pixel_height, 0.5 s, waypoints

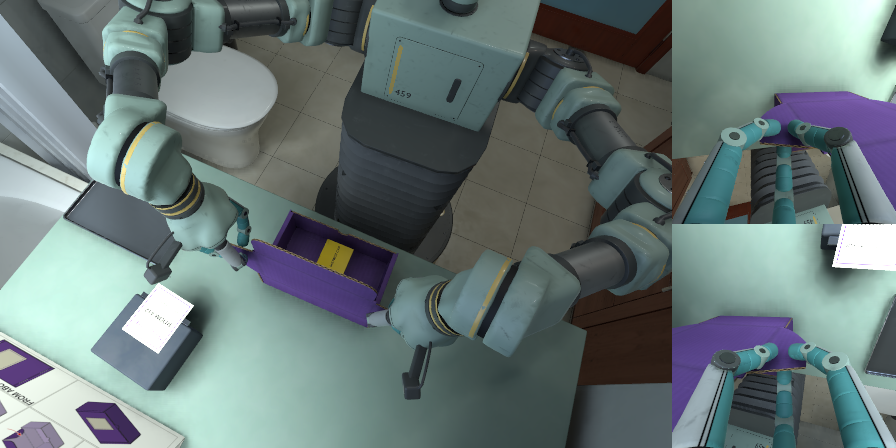R -132 577 204, 24 97 -9, -54 21 82, 16, tips 0 -17 146, 12 7 147, -15 9 146. L 108 576 103, -23 97 11, -96 -21 -18, 11, tips 0 14 147, 12 -6 147, -12 -7 147. Base. Camera 745, 4 92 40, 100 -4 0

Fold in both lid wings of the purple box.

R235249168500500500484t500508500i492495500m506496500 L392316169500500500489t500493498i491505497m509505497 B500500500
